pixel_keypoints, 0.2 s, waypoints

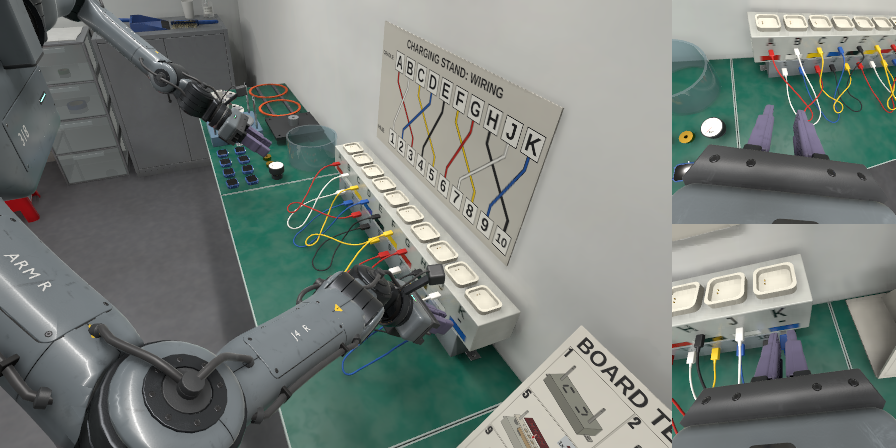R 186 174 736, 71 34 61, 36 57 -74, 12. L -193 -207 1121, 76 50 41, 1 62 -79, 30. Base. Camera 713, 1 -79 -61

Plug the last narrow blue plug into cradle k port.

R565619505604636498609648509 L390345500 B500500500
